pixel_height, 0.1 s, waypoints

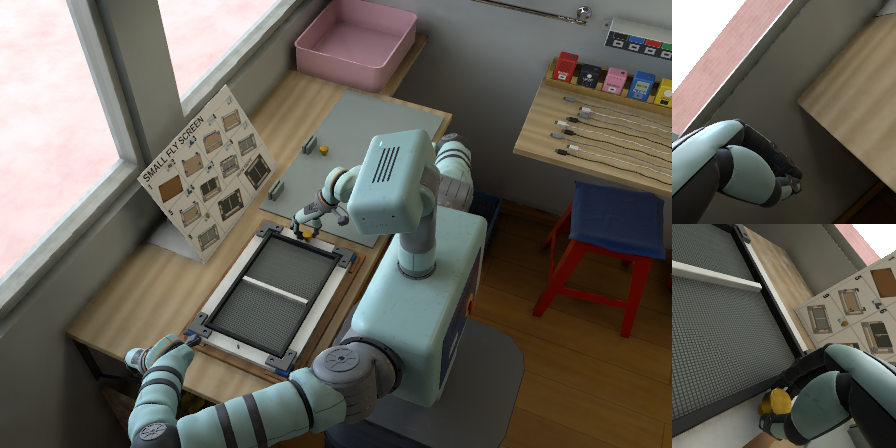R -78 1327 1132, 1 100 0, -100 1 -2, 21, tips 12 22 104, 19 56 106, 3 56 105. L -413 1258 682, -8 100 4, 90 9 -42, 0, tips 12 -35 104, 18 -42 105, 4 -41 105. Base. Camera 1384, 0 75 66, 100 0 0

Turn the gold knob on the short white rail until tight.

R306234056501587501486t503509498i499492498m500499499 L144372127t501496499i500503499m500501500 B500501500
